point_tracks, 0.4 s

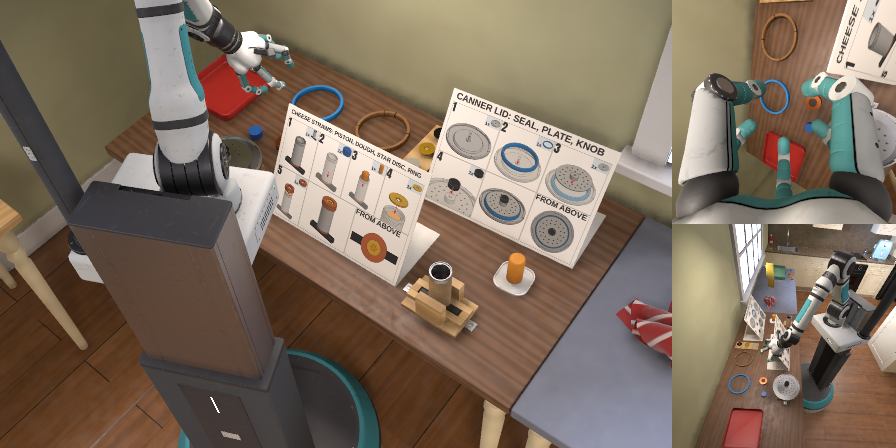R -152 -372 1805, 56 28 78, -82 35 46, 76, tips 0 -46 147, 43 -14 146, 27 37 146, -27 37 146, -43 -14 146. Base. Camera 1483, -9 -62 -78
0: (240.8, 48.3, 1.711)
1: (288.4, 62.3, 1.783)
2: (257.8, 79.8, 1.827)
3: (0.000, -0.046, 0.147)
4: (0.043, -0.014, 0.146)
5: (0.027, 0.037, 0.146)
6: (-0.027, 0.037, 0.146)
7: (-0.043, -0.014, 0.146)
base: (0.000, 0.000, 0.000)

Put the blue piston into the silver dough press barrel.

0: (232.7, 54.7, 1.799)
1: (276.0, 72.2, 1.877)
2: (245.1, 86.2, 1.915)
4: (0.044, -0.014, 0.147)
5: (0.028, 0.037, 0.147)
6: (-0.028, 0.037, 0.147)
7: (-0.044, -0.015, 0.147)
